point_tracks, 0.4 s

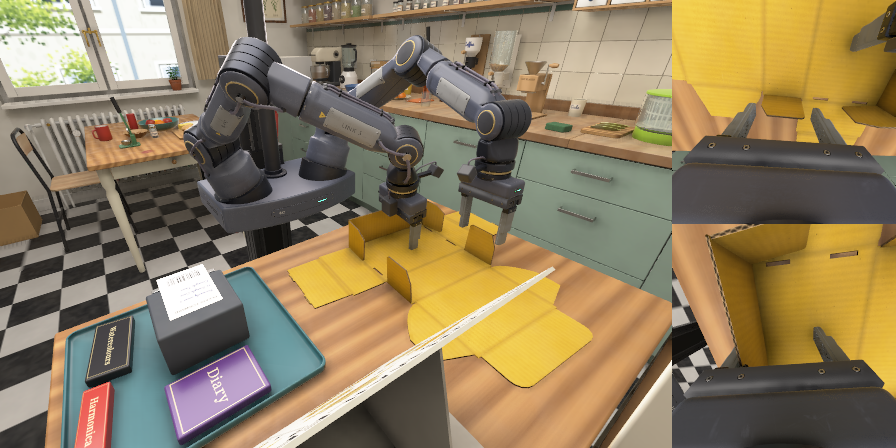R 154 23 771, 9 79 61, 50 50 -71, 84. L 308 11 680, 4 88 47, -50 -39 78, 80. Base. Camera 419, -2 -87 -49
0: (401.2, 190.0, 0.698)
1: (386.1, 221.8, 0.808)
2: (413.8, 244.2, 0.734)
10: (491.2, 174.3, 0.624)
11: (461.6, 219.5, 0.719)
12: (501.9, 238.3, 0.641)
base: (0.000, 0.000, 0.000)

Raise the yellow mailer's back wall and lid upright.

0: (401.5, 194.4, 0.700)
1: (385.8, 224.3, 0.812)
2: (413.1, 247.8, 0.740)
10: (484.7, 188.1, 0.645)
11: (457.2, 230.5, 0.740)
12: (495.7, 249.8, 0.662)
